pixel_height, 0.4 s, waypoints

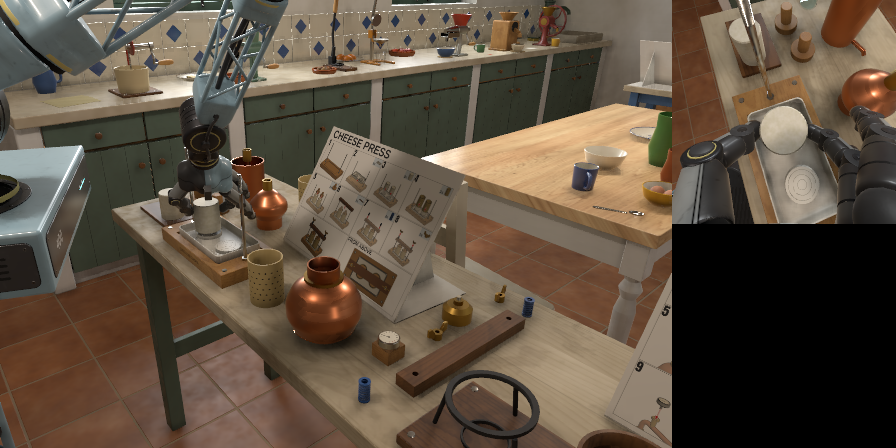R -298 477 1132, -17 83 53, 96 1 29, 53, tips 0 -40 176, 30 95 176, 0 37 178, -30 99 175. Camera 580, 0 42 91, 100 0 0

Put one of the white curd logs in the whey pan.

R206209096500500500468t500514497i500500500m500481495r500500500
